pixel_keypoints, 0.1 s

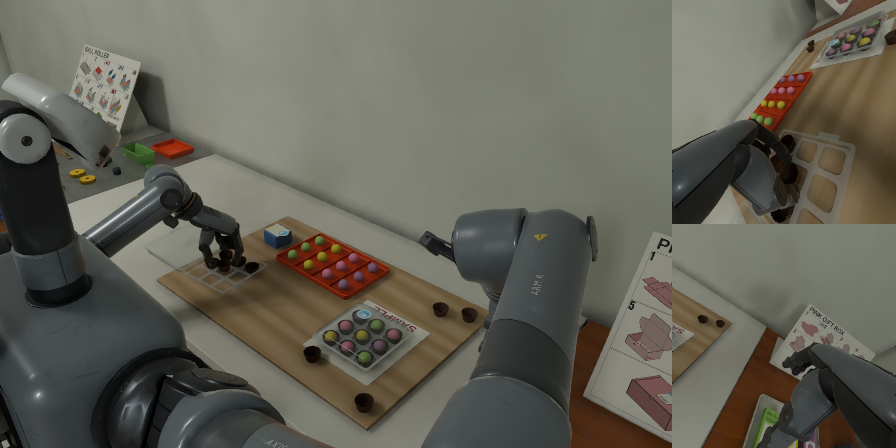R 234 155 756, 0 87 49, 81 -28 52, 96, tips 17 -13 122, 29 106 123, 6 107 125, -18 107 121. L -249 81 1297, 0 87 49, -96 14 -26, 17, tips 17 -22 123, 25 -67 125, 6 -44 72, -13 -41 63. Camera 750, -1 -87 -49

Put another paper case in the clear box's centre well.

R693560500 L383482500382554500395550499t500498500i499502500m500500500r500500500
